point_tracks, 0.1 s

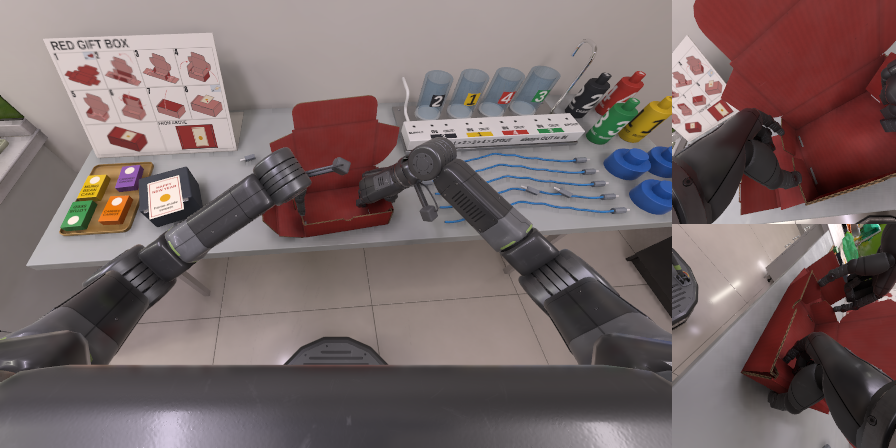R 102 -54 710, 10 22 97, -99 13 7, 33, tips 15 12 124, 14 77 125, 6 44 73, -10 40 65, -21 39 58. L -89 -64 648, 4 51 86, 26 82 -51, 43, tips 15 -7 125, 15 -87 126, 6 -44 71, -10 -40 63, -21 -39 57. Base. Head 0 58. Camera 1455, 0 -53 -85
0: (375.9, 186.4, 0.594)
1: (383.8, 201.1, 0.708)
2: (363.7, 203.8, 0.712)
3: (0.015, 0.012, 0.124)
4: (0.014, 0.077, 0.125)
5: (0.006, 0.044, 0.073)
6: (-0.010, 0.040, 0.065)
7: (-0.021, 0.039, 0.058)
10: (288.6, 160.9, 0.545)
11: (300.3, 206.9, 0.632)
12: (295.3, 186.6, 0.664)
13: (0.015, -0.007, 0.125)
14: (0.015, -0.087, 0.126)
15: (0.006, -0.044, 0.071)
16: (-0.010, -0.040, 0.063)
17: (-0.021, -0.039, 0.057)
base: (0.000, 0.000, 0.000)
head: (0.000, 1.013)

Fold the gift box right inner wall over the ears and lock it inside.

0: (375.4, 188.8, 0.600)
1: (384.2, 203.3, 0.714)
2: (364.2, 206.2, 0.719)
3: (0.015, 0.014, 0.125)
4: (0.015, 0.079, 0.126)
5: (0.006, 0.044, 0.072)
6: (-0.010, 0.040, 0.064)
7: (-0.021, 0.039, 0.059)
10: (290.0, 161.5, 0.549)
11: (300.8, 208.0, 0.634)
12: (297.0, 186.9, 0.668)
13: (0.015, -0.006, 0.125)
14: (0.015, -0.088, 0.126)
16: (-0.010, -0.041, 0.064)
17: (-0.021, -0.039, 0.058)
